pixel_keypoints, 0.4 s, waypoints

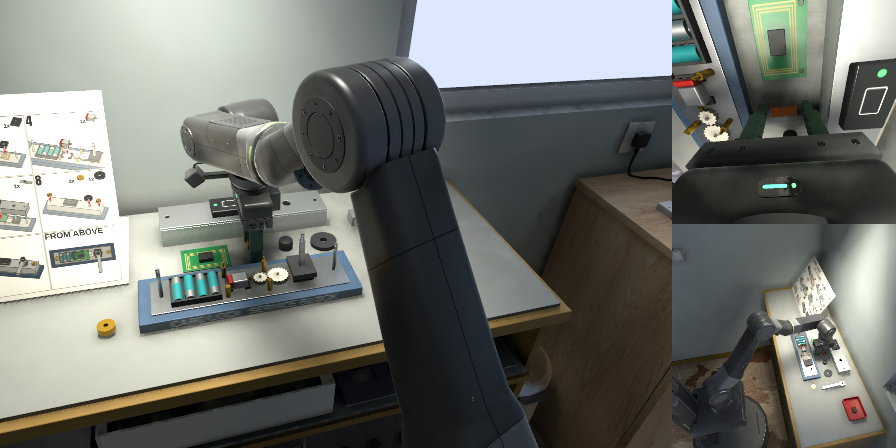R -144 37 902, -7 81 58, -31 -57 76, 50. Base. Camera 587, 7 -81 -58

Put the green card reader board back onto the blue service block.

R415443500418538517415523483 B500500500
